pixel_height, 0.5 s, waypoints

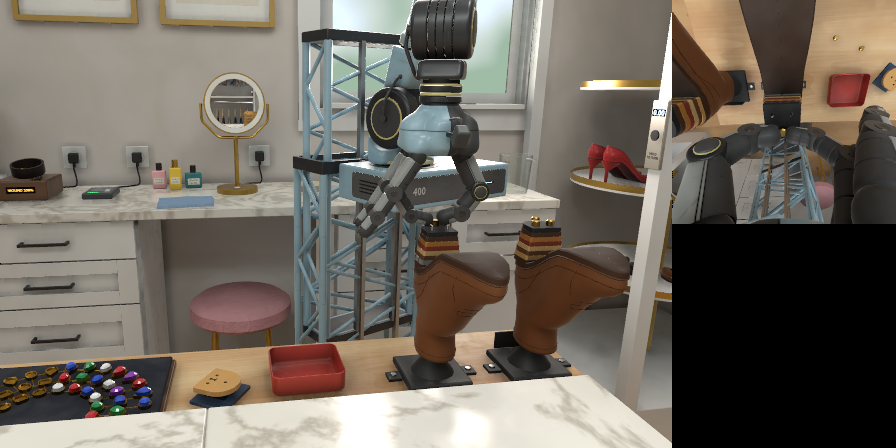R 150 192 792, 0 100 0, -100 0 -9, 5, tips 0 -16 158, 30 109 170, 0 12 160, -30 107 171. Camera 436, 0 24 97, 100 -1 0

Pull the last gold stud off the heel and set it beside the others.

R433219248500500500495t500522485i500500500m500465471r500501498
